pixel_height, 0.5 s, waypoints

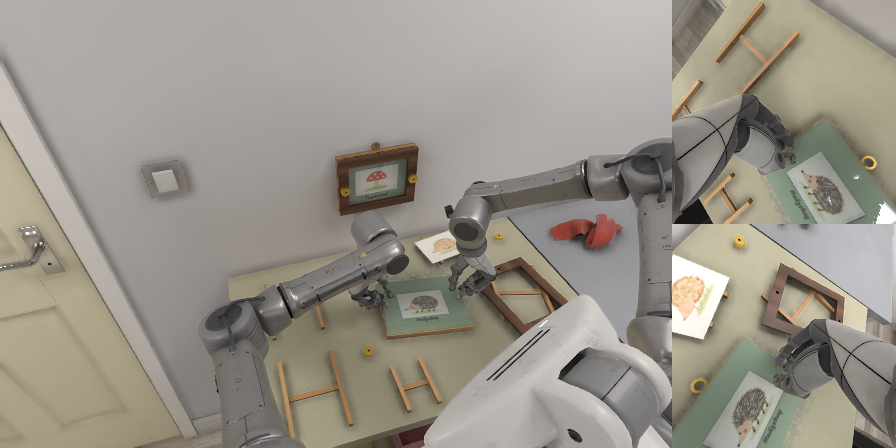R 266 833 728, -43 90 -4, 90 43 8, 13, tips 17 40 133, 26 71 136, 7 67 136, -11 47 60. L 82 840 710, 58 81 6, 81 -59 7, 8, tips 16 -35 135, 24 -58 133, 6 -61 133, -11 -43 71. Base. Camera 898, -3 65 76, 100 4 0

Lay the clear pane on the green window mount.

R456286065499499508505t500498500i500503500m500502500r500499500 L384292069498499507538t499509500i503473503m501476504r500500500 B500500500
